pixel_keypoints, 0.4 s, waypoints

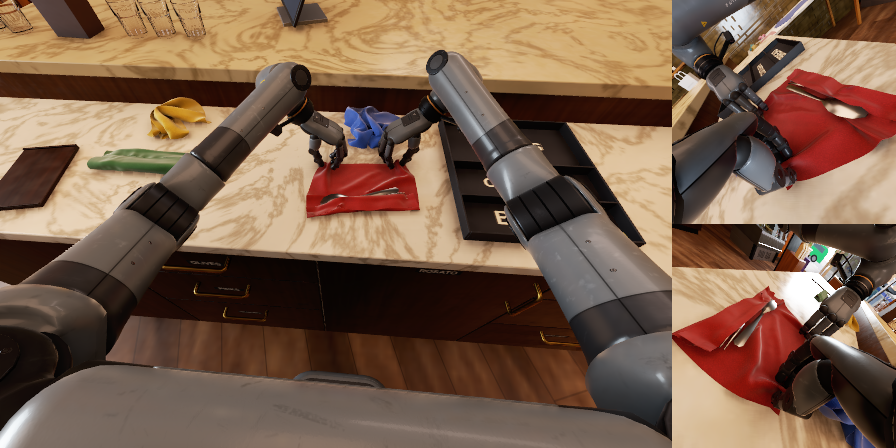R 160 -164 710, 1 57 82, -100 8 -4, 13, tips 17 31 123, 25 60 125, 6 60 124, -14 61 121. L -21 -162 708, -1 55 83, -100 -5 3, 15, tips 16 -30 124, 25 -62 124, 6 -61 124, -13 -56 121. Base. Head 5 56. Camera 510, 0 -56 -83

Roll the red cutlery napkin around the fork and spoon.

R566350508561407506554409507t500507500i500492500m500492500r500493500 L492352509489409508497410508t501490499i500506500m500508500r501508500 B500500500
